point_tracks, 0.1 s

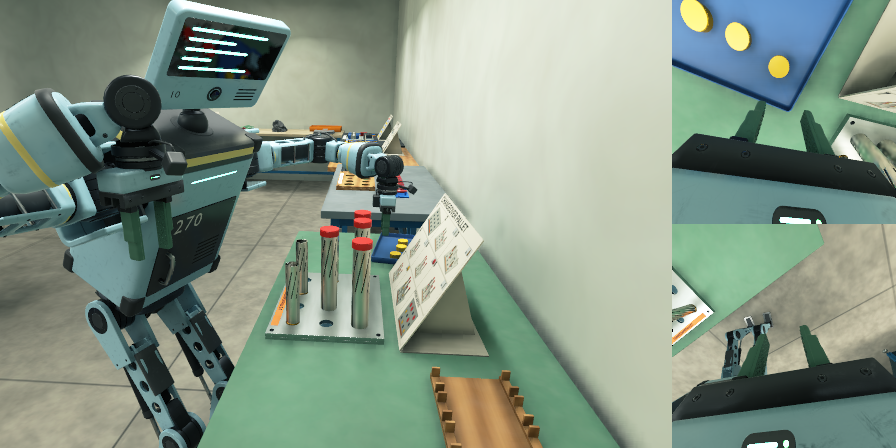R -277 33 646, 0 96 29, -40 27 -88, 44. L 161 17 1420, -3 95 30, -3 30 -95, 50. Base. Camera 542, 2 -96 -29
0: (140.2, 165.4, 0.611)
1: (166.3, 238.6, 0.674)
2: (133.1, 251.9, 0.618)
10: (386.3, 192.6, 1.384)
11: (384.7, 231.4, 1.386)
12: (383.1, 224.8, 1.453)
base: (0.000, 0.000, 0.000)

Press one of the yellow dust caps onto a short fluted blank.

0: (140.2, 165.7, 0.611)
1: (166.3, 238.8, 0.674)
2: (133.1, 252.1, 0.618)
10: (395.1, 200.6, 1.406)
11: (393.9, 238.8, 1.409)
12: (391.9, 232.0, 1.476)
